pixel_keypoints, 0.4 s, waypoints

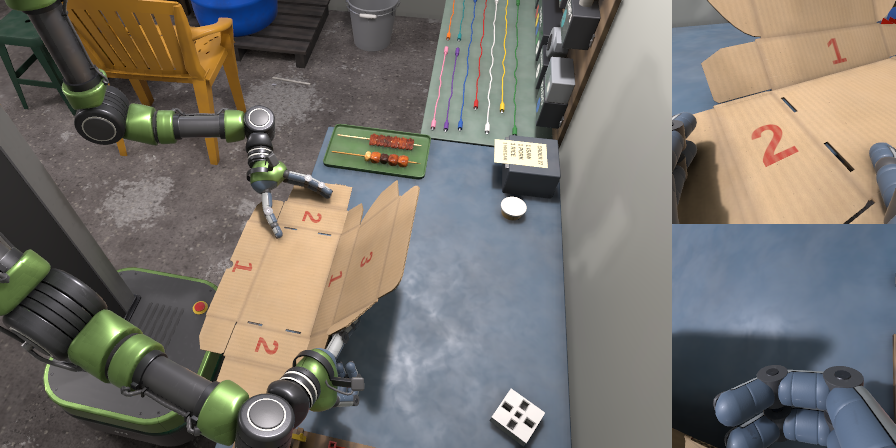R 38 265 856, 58 28 77, -2 95 -33, 62, tips 0 -101 129, 12 -22 97, -12 -22 97. L -76 -28 1148, 69 71 -14, -71 61 -35, 126, tips 0 76 145, 12 -74 147, -12 -75 146. Base. Camera 1684, -4 -61 -79

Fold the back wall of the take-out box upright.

R461717496497683507494762509t500498498i500500501m500500500 L431431508444515511488460509t500497502m500504502 B500500500
